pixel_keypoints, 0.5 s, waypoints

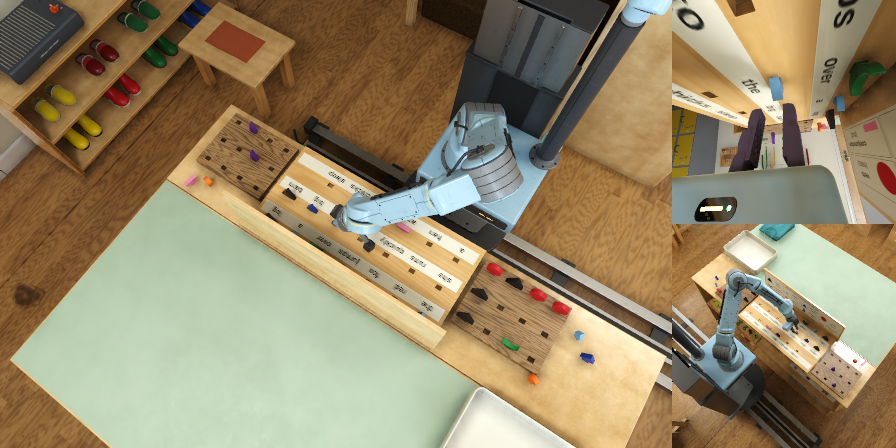R 2 -7 1400, -34 7 94, -56 79 -26, 22. Base. Camera 1342, -6 -37 -93

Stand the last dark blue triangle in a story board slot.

R552510456539508462531526461 B500499500
